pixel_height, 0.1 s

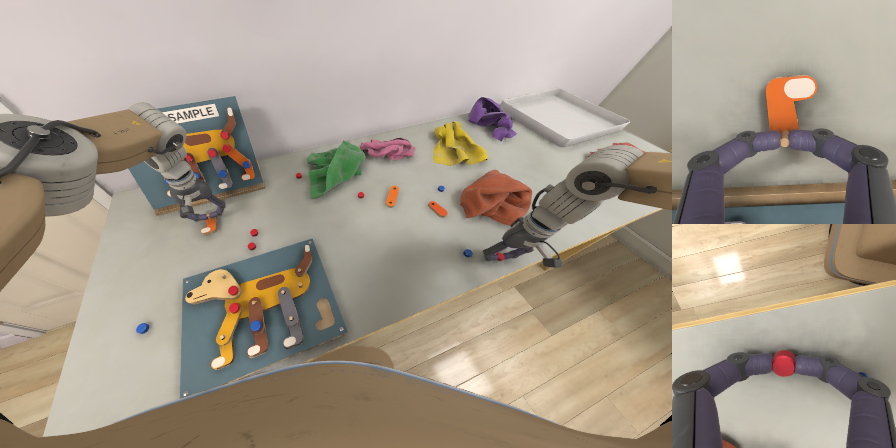R 443 552 288, 0 100 0, -99 0 -13, 14, tips 0 -16 129, 0 15 129. L -382 538 418, -1 100 0, -94 -1 -34, 3, tips 0 11 129, 0 -9 130. Base. Head 0 53. Camera 553, 0 81 59, 100 0 0

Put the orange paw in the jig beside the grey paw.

R494256017500500500486t500511494i500484491 L209218032500502499497t500488492i500519488 E501500
